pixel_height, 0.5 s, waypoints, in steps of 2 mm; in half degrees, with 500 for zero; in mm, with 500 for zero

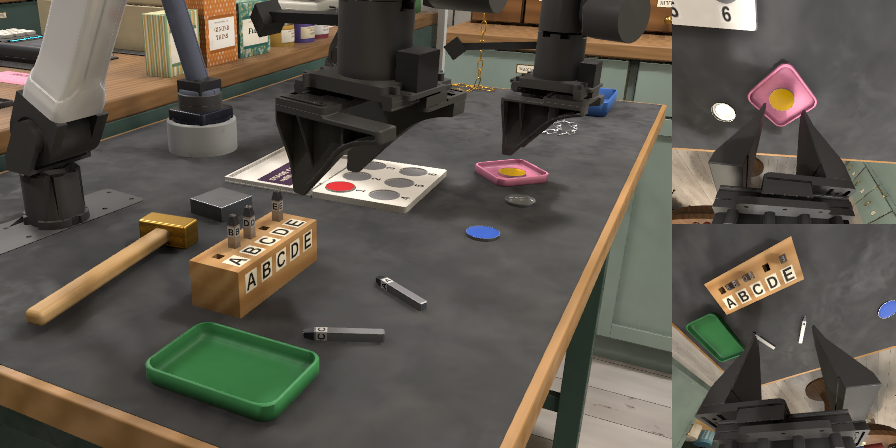R -5 191 591, -1 100 4, 63 -2 77, 68. L 234 257 917, -1 100 0, 55 1 83, 44. Camera 1154, 0 38 93, 100 -1 0

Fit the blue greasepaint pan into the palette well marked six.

R395162477495537499488 L532088476500501501500
